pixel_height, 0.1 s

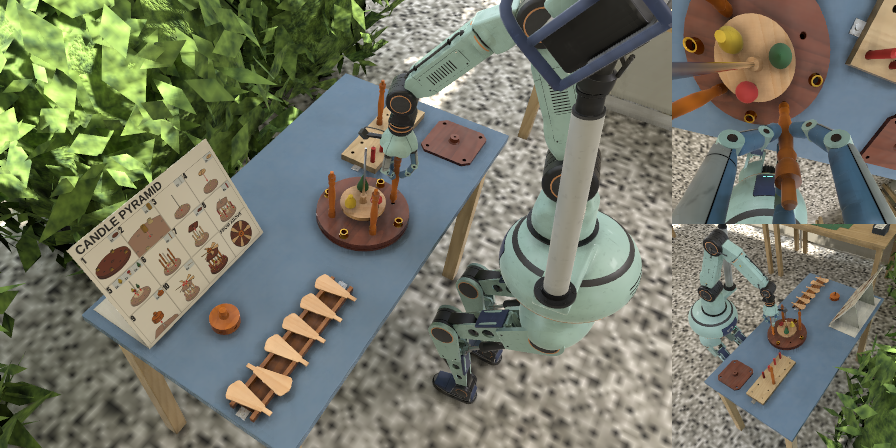R 165 1039 1069, 1 100 2, 70 -2 71, 13, tips 0 -12 146, 13 8 146, -13 8 146. Base. Camera 1186, 1 76 65, 100 -1 0

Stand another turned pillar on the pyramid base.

R395173142500500500487t500520489i473485481m525486483
